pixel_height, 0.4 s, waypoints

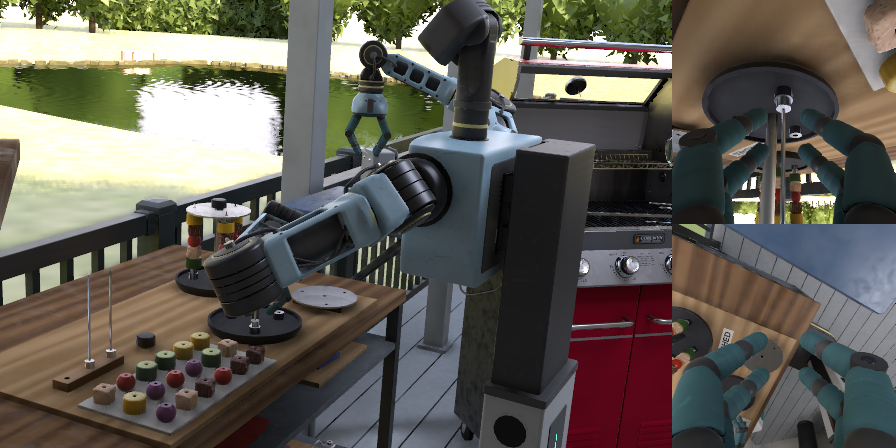R 92 300 1993, 0 100 0, 100 0 -2, 27, tips 19 -22 131, 19 22 131, -19 22 131, -19 -22 131. L -120 548 1561, -20 85 49, -93 0 -37, 27, tips 18 21 131, 19 -22 131, -19 -22 131, -19 22 131. Base. Camera 639, 1 24 97, 100 -6 0

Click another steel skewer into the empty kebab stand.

R366148338500501500501t500500500i500500500m500500500r500500500 L237305113502500501500t500499500i500499500m500500500r500501500 B500500500
